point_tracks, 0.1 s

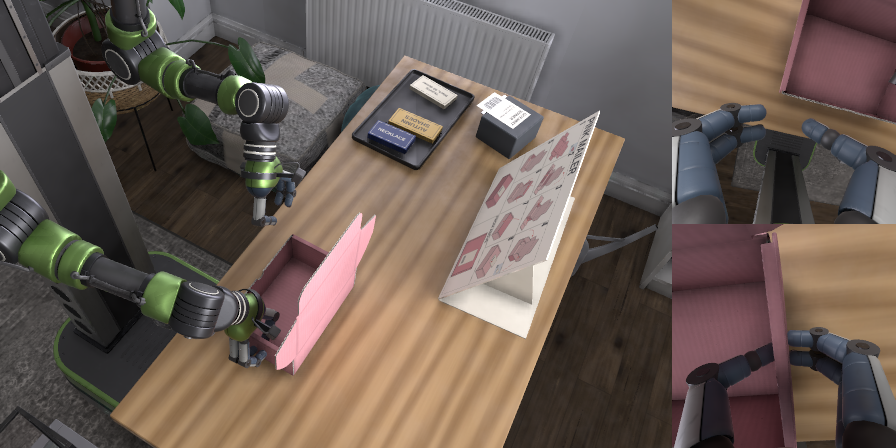R -142 243 1148, 20 69 70, -51 68 -52, 4, tips 0 -11 128, 12 10 130, -12 10 130. L -115 -20 1206, 20 65 73, -35 74 -57, 35, tips 0 27 129, 12 -25 131, -12 -25 131. Base. Camera 1900, 3 -60 -80
0: (242.2, 312.8, 1.065)
1: (265.2, 344.1, 1.155)
2: (257.9, 354.1, 1.142)
3: (0.000, -0.011, 0.128)
4: (0.012, 0.010, 0.130)
5: (-0.012, 0.010, 0.130)
10: (261.2, 170.5, 1.118)
11: (272.7, 223.1, 1.190)
12: (283.7, 203.3, 1.222)
13: (0.000, 0.027, 0.129)
14: (0.012, -0.025, 0.131)
15: (-0.012, -0.025, 0.131)
base: (0.000, 0.000, 0.000)

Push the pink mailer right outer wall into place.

0: (242.1, 312.9, 1.065)
1: (265.6, 343.5, 1.155)
2: (257.5, 354.6, 1.141)
3: (0.000, -0.013, 0.128)
4: (0.012, 0.012, 0.130)
5: (-0.012, 0.012, 0.130)
10: (261.2, 170.6, 1.118)
11: (272.7, 223.2, 1.190)
12: (283.8, 203.3, 1.221)
13: (0.000, 0.027, 0.130)
